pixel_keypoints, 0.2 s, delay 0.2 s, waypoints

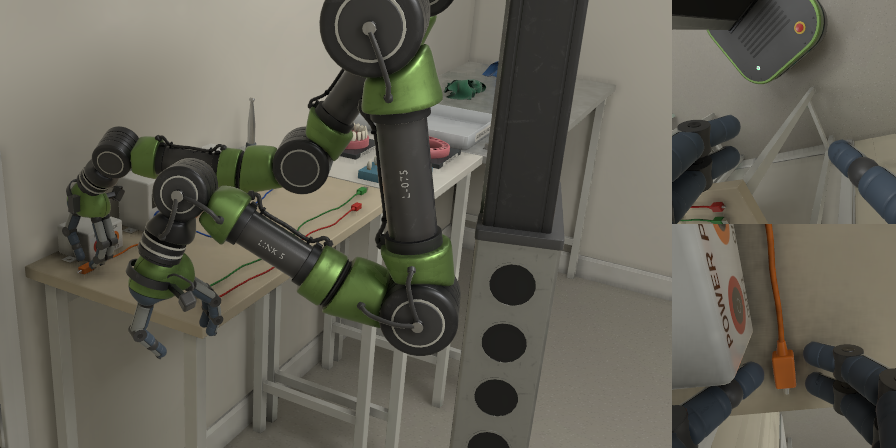R -480 63 1699, -9 94 33, 87 23 -43, 26, tips 0 -22 145, 12 21 146, -12 21 147. L -219 160 1254, 16 78 60, -83 44 -34, 59, tips 0 39 145, 12 -37 147, -12 -37 147. Base. Camera 769, 5 -92 -39

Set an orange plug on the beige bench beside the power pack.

R254469503244551503265560502t500499500i500500500m500500500 L324571500322685499373643501t500501501i500500500m500500500 B500500500
